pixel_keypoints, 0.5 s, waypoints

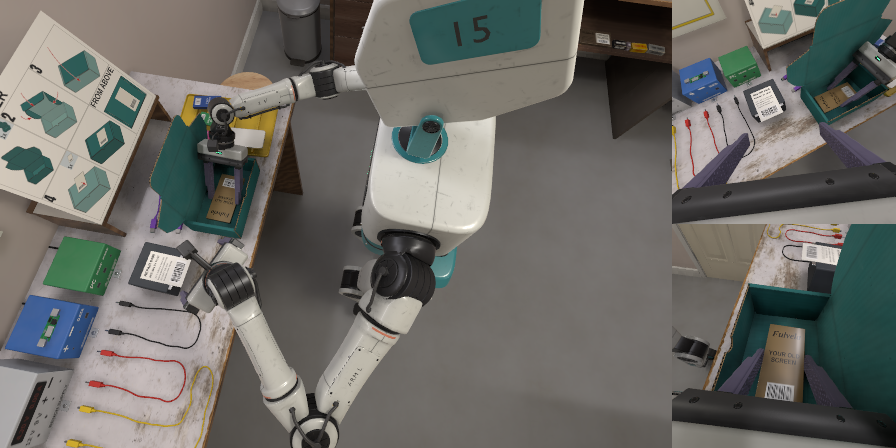R -339 -83 1049, -14 83 54, -98 -20 5, 73. L -300 103 789, -50 0 87, 50 -82 29, 128. Base. Camera 1792, 2 -33 -94

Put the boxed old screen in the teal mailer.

R387403499405463499372453500 L379575500388525500349607500 B500500500
